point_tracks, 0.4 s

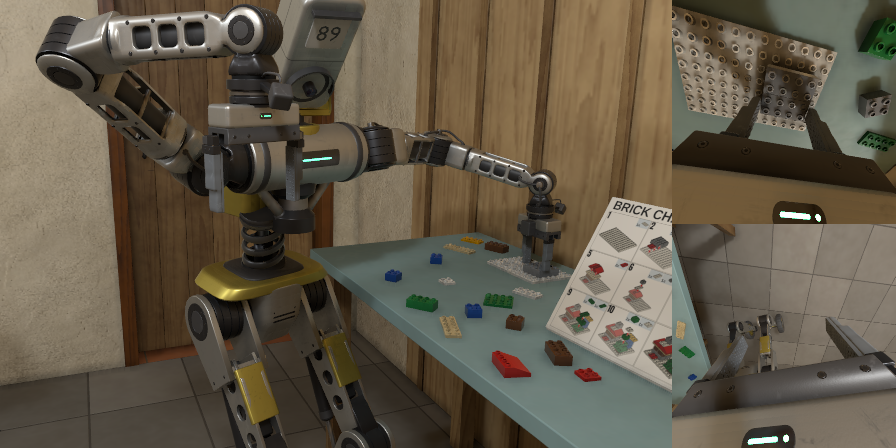R -105 -36 816, -1 97 23, -74 15 -65, 110. L 516 99 1597, 0 97 23, 38 21 -90, 64. Base. Camera 497, 1 -97 -23
0: (253.6, 103.3, 0.789)
1: (294.5, 190.3, 0.859)
2: (212.7, 202.1, 0.774)
10: (538.7, 216.0, 1.569)
11: (546.2, 265.9, 1.559)
12: (524.4, 257.1, 1.635)
base: (0.000, 0.000, 0.000)

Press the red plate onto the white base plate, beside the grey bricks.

0: (253.7, 103.5, 0.789)
1: (294.5, 190.5, 0.859)
2: (212.7, 202.3, 0.774)
10: (539.4, 209.6, 1.527)
11: (547.0, 260.9, 1.517)
12: (524.9, 252.1, 1.592)
